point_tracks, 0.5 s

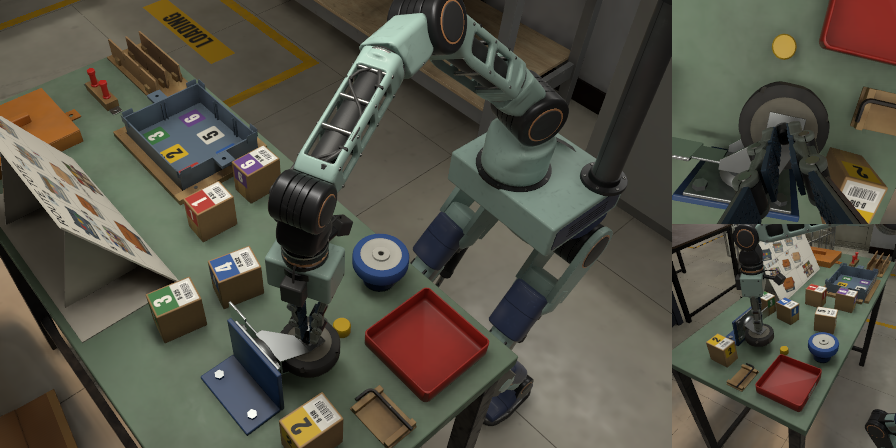R -42 159 1078, -1 67 75, 93 28 -24, 10. Base. Camera 1025, 1 -66 -75
0: (305.3, 279.5, 0.988)
1: (298.2, 324.1, 1.081)
2: (316.5, 330.4, 1.074)
base: (0.000, 0.000, 0.000)

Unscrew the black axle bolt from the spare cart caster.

0: (305.0, 279.8, 0.986)
1: (301.7, 331.9, 1.070)
2: (312.1, 325.1, 1.079)
